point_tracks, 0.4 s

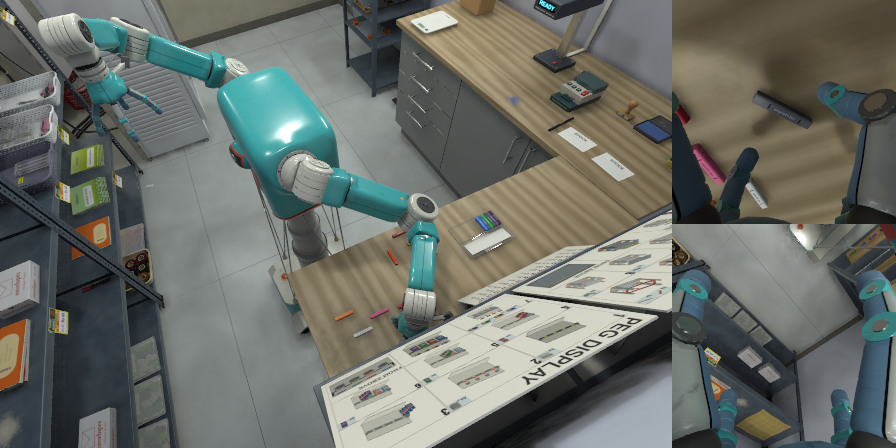R -521 -260 862, 8 56 83, 48 70 -52, 126, tips 0 -73 123, 72 0 123, 0 72 123, -72 0 123. L 211 312 961, 9 59 80, 78 47 -43, 68, tips 0 41 123, 96 0 108, 0 -41 123, -94 0 111. Base. Camera 1027, -8 -56 -83
0: (97.6, 76.8, 0.762)
1: (124.4, 104.9, 0.900)
2: (133.9, 136.6, 0.823)
3: (0.000, -0.073, 0.123)
4: (0.072, 0.000, 0.123)
5: (0.000, 0.072, 0.123)
6: (-0.072, 0.000, 0.123)
10: (414.0, 318.3, 0.864)
11: (423.8, 343.4, 0.942)
12: (396.5, 324.5, 0.980)
13: (0.000, 0.041, 0.123)
14: (0.096, 0.000, 0.108)
15: (0.000, -0.041, 0.123)
16: (-0.094, 0.000, 0.111)
base: (0.000, 0.000, 0.000)

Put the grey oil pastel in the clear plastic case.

0: (97.5, 76.9, 0.762)
1: (124.4, 105.0, 0.900)
2: (133.9, 136.7, 0.823)
10: (414.9, 319.0, 0.859)
11: (417.9, 348.9, 0.932)
12: (402.1, 319.6, 0.982)
16: (-0.096, 0.000, 0.108)
